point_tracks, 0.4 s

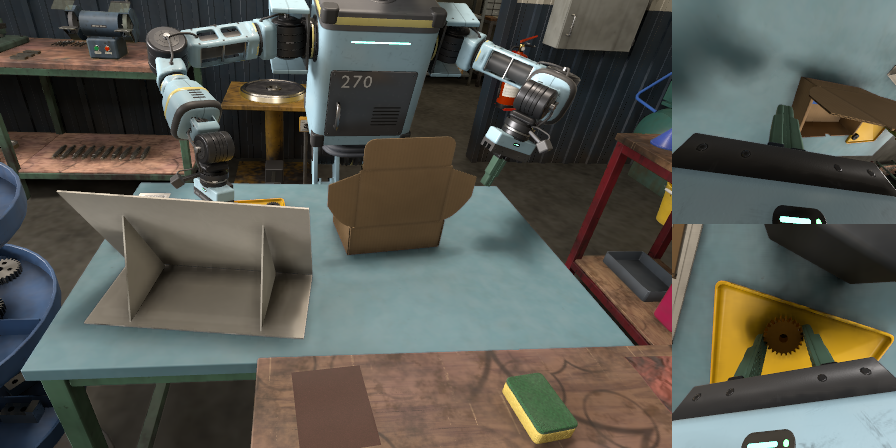R -309 6 1084, -14 87 47, -68 -43 59, 50. L 371 -107 1053, -36 82 44, -90 -18 -39, 0. Base. Camera 627, 6 -84 -53
0: (212.8, 181.7, 1.028)
1: (219.8, 231.5, 1.063)
2: (205.5, 219.4, 1.105)
10: (512.8, 134.6, 1.000)
11: (483.2, 178.4, 1.049)
12: (489.4, 180.2, 1.057)
base: (0.000, 0.000, 0.000)

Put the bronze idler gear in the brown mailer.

0: (211.0, 166.2, 1.006)
1: (217.2, 216.7, 1.044)
2: (204.7, 206.5, 1.080)
10: (512.9, 134.4, 1.000)
11: (483.2, 178.2, 1.049)
12: (489.5, 180.0, 1.057)
base: (0.000, 0.000, -0.001)
